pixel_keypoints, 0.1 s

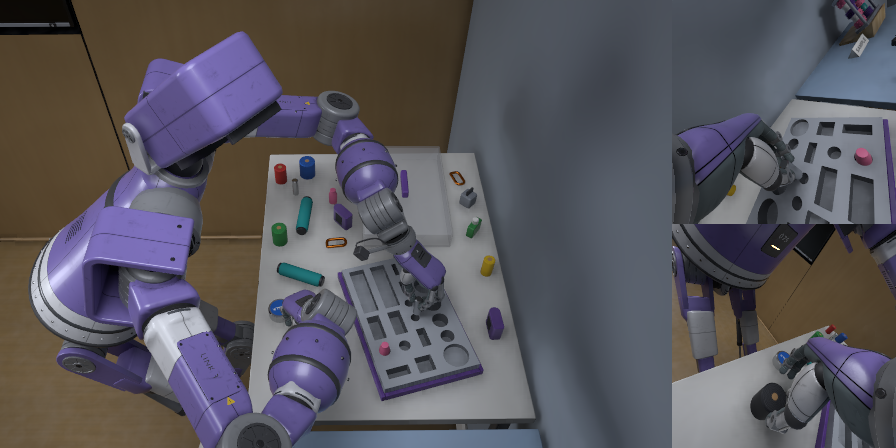R -71 218 1231, 1 66 75, -48 -66 58, 60, tips 15 10 125, 24 84 126, 6 85 125, -10 40 66. L 167 153 1255, 0 66 75, -87 -37 32, 7, tips 16 -35 125, 25 -58 126, 6 -57 125, -10 -43 56. Base. Camera 1141, 0 -66 -75

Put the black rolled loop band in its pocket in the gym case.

R460610500473686499454637501t500500500i500500500m500500500r500500500 L586562506576613505585618506t502489496i498507497m500504498r500500500 B500500500
